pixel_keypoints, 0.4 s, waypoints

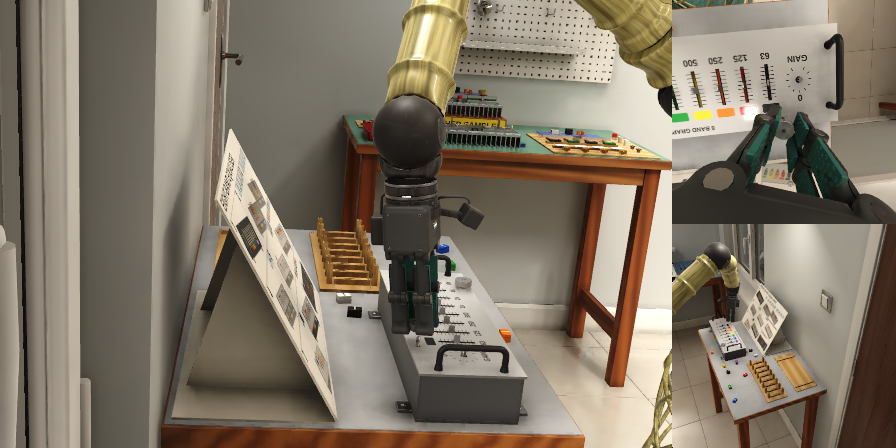R 99 115 1150, 5 97 23, -30 23 -92, 19. Camera 517, 7 -96 -28

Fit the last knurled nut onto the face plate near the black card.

R575507502580642494577650510
